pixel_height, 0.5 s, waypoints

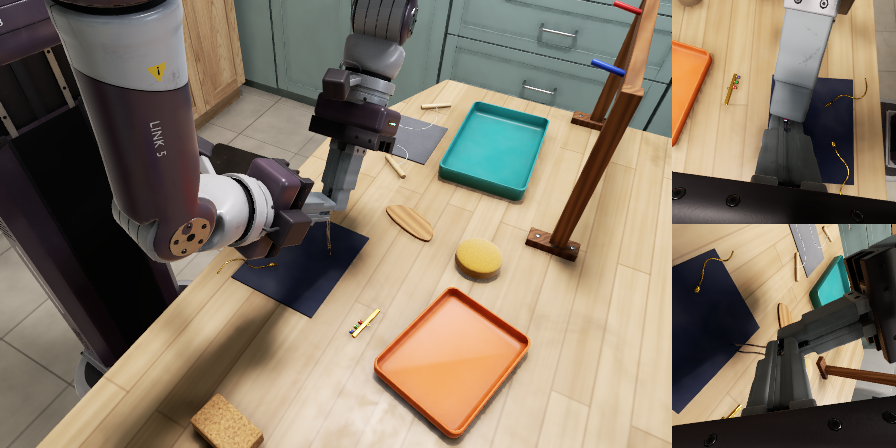R -20 409 422, 53 57 62, 45 -82 36, 4. L -1 418 445, -26 81 -52, -81 11 57, 4. Camera 531, 0 72 69, 100 0 0

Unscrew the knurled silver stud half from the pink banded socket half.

R318205123434429423497 L332198113500500500496
